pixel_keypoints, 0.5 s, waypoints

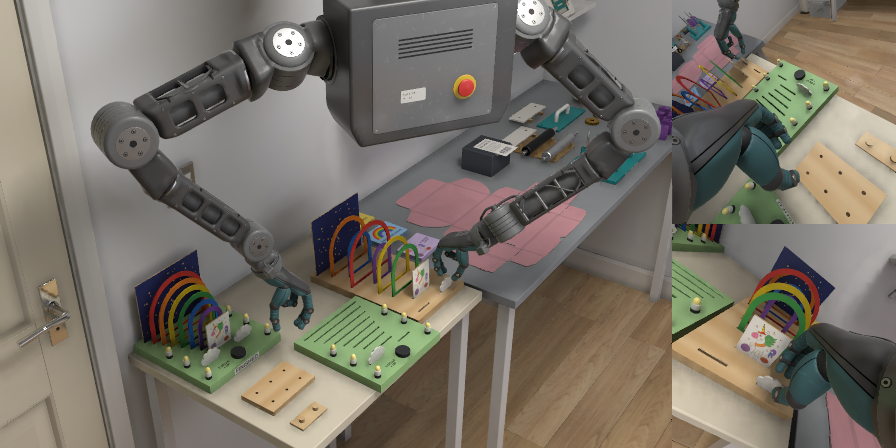R 275 120 2128, -8 82 57, -78 -41 47, 20, tips 15 29 124, 24 64 125, 6 64 125, -10 40 66. L -101 212 1856, -13 94 32, -83 8 -56, 40, tips 15 -19 124, 24 -74 125, 6 -74 125, -10 -40 66. Base. Camera 1244, -3 -86 -50

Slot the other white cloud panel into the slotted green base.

R617521505614583507604576504t500506500i500493500m500491500r500500499 L458570500t500500500i500500500m500499500r500500500 B500500500
